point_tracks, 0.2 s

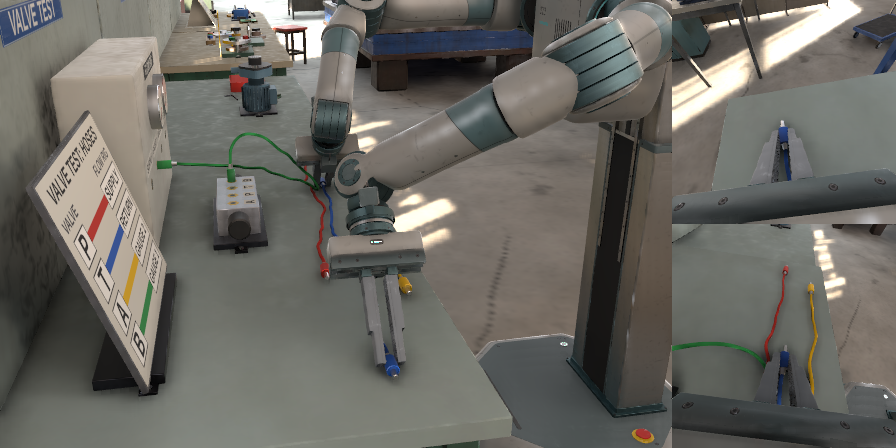R -31 -100 1597, -8 39 92, 99 -7 12, 14. L 70 173 920, 11 92 -38, -99 7 -12, 14. Base. Camera 526, -2 -93 -38
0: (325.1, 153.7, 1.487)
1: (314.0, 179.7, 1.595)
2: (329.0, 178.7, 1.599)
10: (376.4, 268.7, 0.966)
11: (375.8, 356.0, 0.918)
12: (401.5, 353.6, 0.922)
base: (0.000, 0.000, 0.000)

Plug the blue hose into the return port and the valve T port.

0: (327.2, 147.0, 1.481)
1: (317.8, 173.5, 1.589)
2: (326.5, 172.8, 1.592)
10: (379.6, 248.6, 0.955)
11: (384.2, 336.3, 0.912)
12: (399.2, 335.0, 0.915)
